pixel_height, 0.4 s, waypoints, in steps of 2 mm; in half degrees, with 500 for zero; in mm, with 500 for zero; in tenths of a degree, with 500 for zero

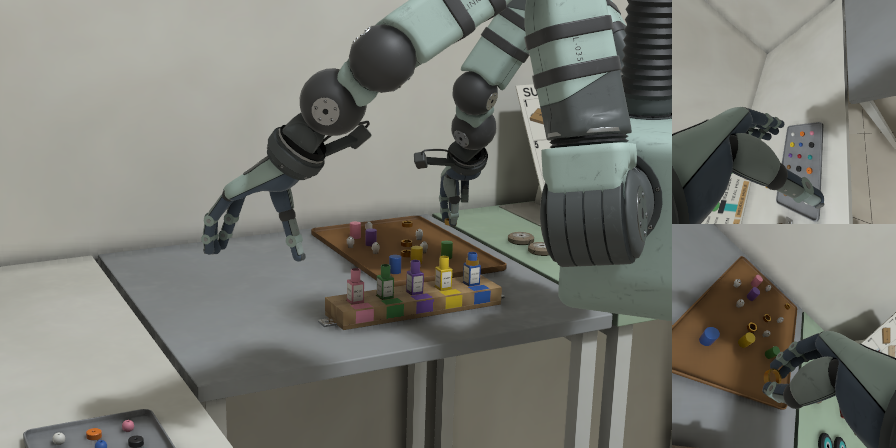R 198 535 1827, -1 100 0, -7 0 100, 14, tips 12 24 105, 20 51 105, 5 51 105, -8 36 47. L -87 391 1210, 0 100 0, 92 0 -38, 81, tips 13 10 103, 18 -89 104, 3 -89 105, -11 -90 102. Base. Camera 1444, 0 29 96, 100 0 0

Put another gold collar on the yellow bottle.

R446231456499515500486t501512497i499494498m500495498r500500500 L257247527500500500500 B500500500
